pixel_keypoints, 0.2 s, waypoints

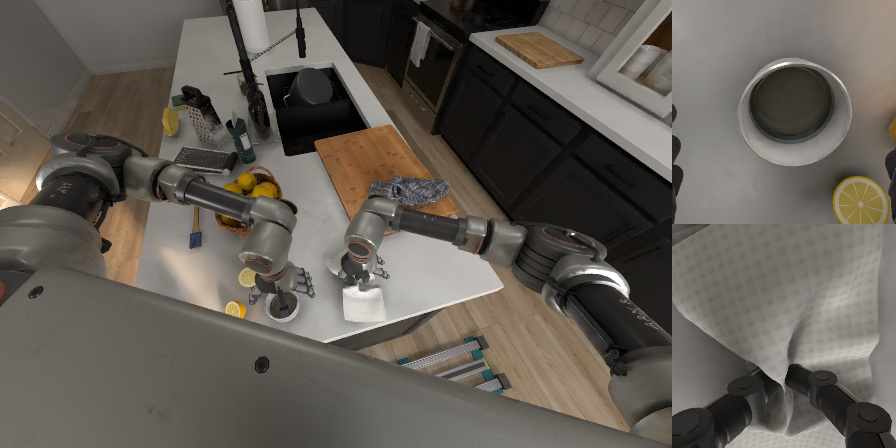R 56 155 716, -2 56 83, 96 -22 17, 0, tips 0 -11 146, 23 93 137, 0 7 149, -23 90 138. L -139 178 636, -5 57 82, -96 19 -20, 126, tips 0 76 145, 23 -74 146, 0 -74 147, -23 -75 147. Base. Head 15 56. Camera 723, 0 -56 -83

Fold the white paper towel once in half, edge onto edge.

R526546481516576482522573483t500508497i500495503m500487494r500497502 L439573500t500500500i500500500m500500500r500500500 B500500500
